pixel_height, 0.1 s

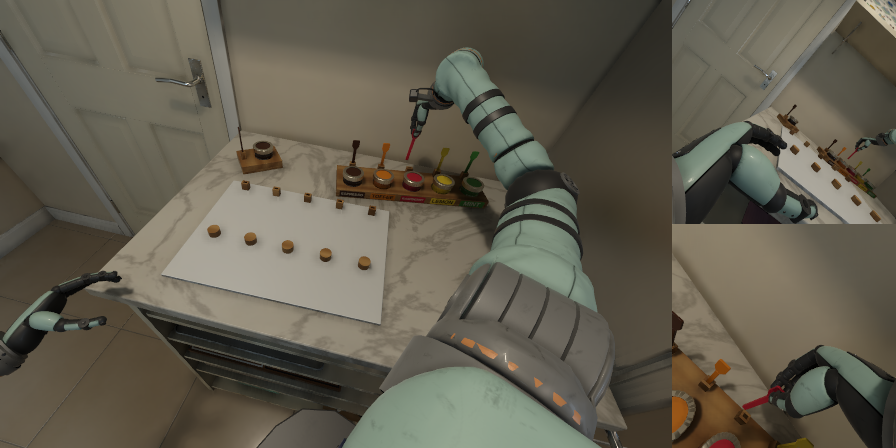R 246 327 679, -1 100 0, 2 0 100, 0, tips 13 34 104, 19 45 104, 3 44 104. L -336 431 218, 95 3 30, 30 0 -95, 68, tips 13 1 104, 18 -80 106, 3 -80 105. Base. Head -48 41. Camera 489, 7 72 70, 100 -9 0

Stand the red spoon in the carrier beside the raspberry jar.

R419134154500500499501t501513494i498493497m500495498 L104297058500500500501t500500500i500500500m500500500 B500500500
